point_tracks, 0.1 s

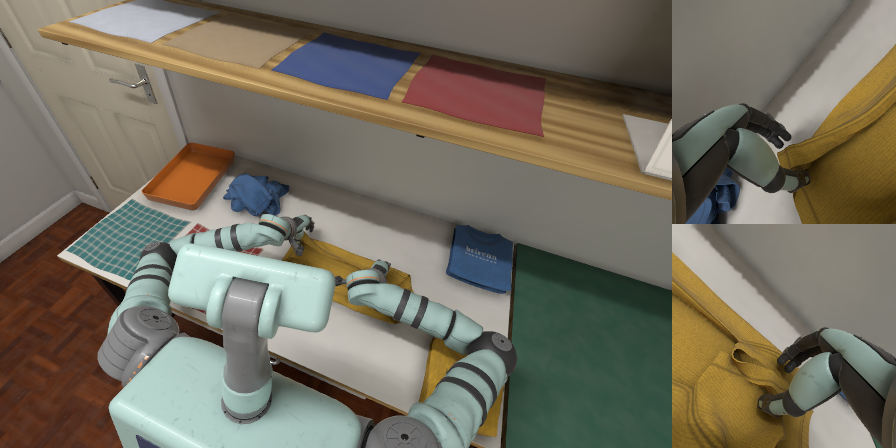R 115 157 960, 7 52 85, 51 -75 42, 41, tips 13 12 104, 18 66 105, 3 66 105. L -96 36 1061, 6 51 86, -48 77 -42, 41, tips 13 -13 105, 18 -66 105, 3 -66 105. Base. Camera 1641, 5 -67 -74
0: (377.5, 260.8, 0.858)
1: (371.0, 288.1, 0.947)
2: (381.1, 270.2, 0.973)
3: (0.013, 0.012, 0.104)
4: (0.018, 0.066, 0.105)
5: (0.003, 0.066, 0.105)
10: (298.3, 214.1, 0.958)
11: (299.0, 242.4, 1.048)
12: (309.2, 227.1, 1.074)
13: (0.013, -0.013, 0.105)
14: (0.018, -0.066, 0.105)
15: (0.003, -0.066, 0.105)
base: (0.000, 0.000, 0.000)

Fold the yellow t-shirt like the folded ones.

0: (379.3, 258.7, 0.860)
1: (371.9, 287.4, 0.946)
2: (381.1, 269.9, 0.974)
3: (0.013, 0.013, 0.105)
4: (0.017, 0.065, 0.105)
10: (299.5, 212.3, 0.961)
11: (299.1, 241.8, 1.048)
12: (309.4, 227.0, 1.076)
14: (0.018, -0.066, 0.106)
